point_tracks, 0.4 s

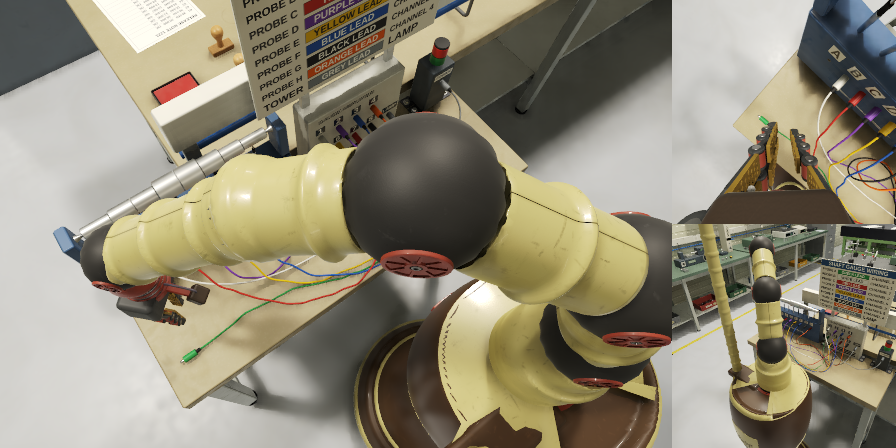R -288 150 822, -8 40 92, 17 -90 40, 19. Camera 986, 2 -40 -92
0: (153.2, 289.6, 0.712)
1: (168.8, 318.3, 0.814)
2: (175.6, 296.9, 0.830)

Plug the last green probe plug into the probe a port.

0: (162.9, 314.3, 0.724)
1: (180.8, 340.8, 0.825)
2: (180.8, 319.2, 0.841)
